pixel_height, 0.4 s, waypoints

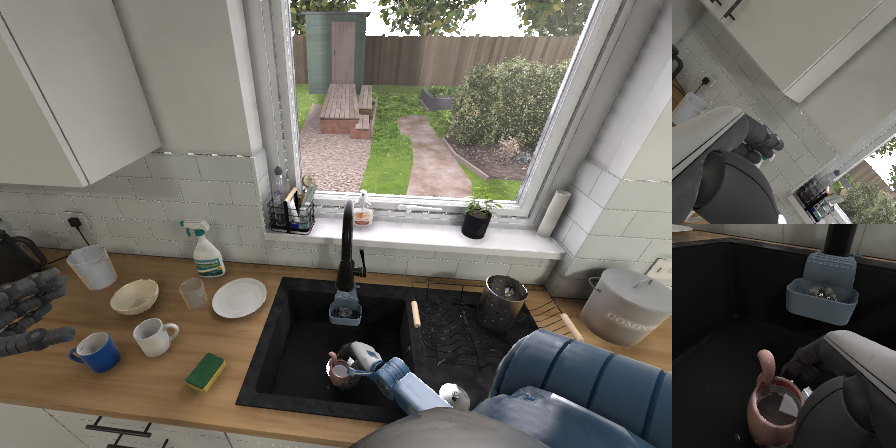R 26 1004 553, -48 88 0, 1 0 100, 73, tips 21 19 176, 34 116 178, 9 112 178, -14 57 87, -30 57 79. L -483 389 333, 72 9 69, 69 4 -72, 136, tips 21 15 175, 30 -148 177, 6 -149 178, -18 -150 173, -40 -147 146. Camera 1043, 0 55 83, 100 0 0

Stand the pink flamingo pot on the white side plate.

R342371043500501501485t501515499i499491499m500491498r500501494l500502495 L054303654500500500500
